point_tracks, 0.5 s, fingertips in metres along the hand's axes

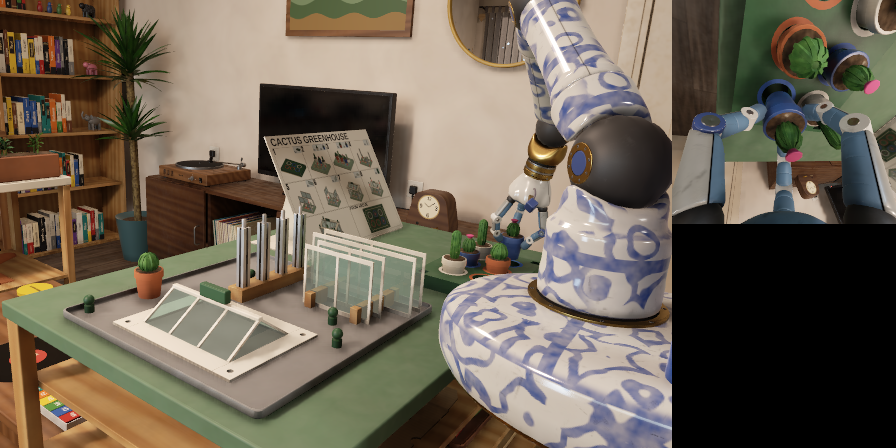R 387 28 1247, -19 87 46, -66 -46 60, 44, tips 0 -31 146, 27 16 145, -25 14 145. Base. Camera 410, 6 -97 -25
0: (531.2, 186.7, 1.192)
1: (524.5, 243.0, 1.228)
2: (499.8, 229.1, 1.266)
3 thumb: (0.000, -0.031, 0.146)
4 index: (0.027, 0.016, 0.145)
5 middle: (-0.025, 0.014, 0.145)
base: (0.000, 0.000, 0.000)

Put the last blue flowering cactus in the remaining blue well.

0: (529.8, 198.1, 1.198)
1: (520.3, 252.1, 1.238)
2: (501.5, 241.3, 1.267)
3 thumb: (0.000, -0.008, 0.136)
4 index: (-0.003, -0.002, 0.129)
5 middle: (0.003, -0.001, 0.130)
